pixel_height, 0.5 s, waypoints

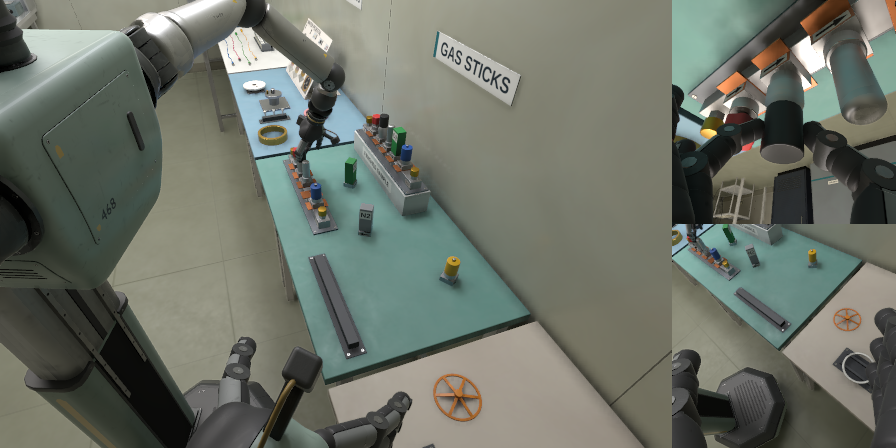R -21 336 155, 28 58 76, 90 13 -42, 126, tips 0 -75 145, 23 74 147, 0 74 147, -23 74 147. L -115 678 1116, -34 93 17, -41 1 -91, 24, tips 0 21 144, 23 -79 145, 0 -21 146, -23 -78 145. Base. Camera 798, 0 67 75, 100 0 0

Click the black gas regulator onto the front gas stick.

R310389462 L300152124501500501503t500502499i500500500m500499500r500500500 B500500501
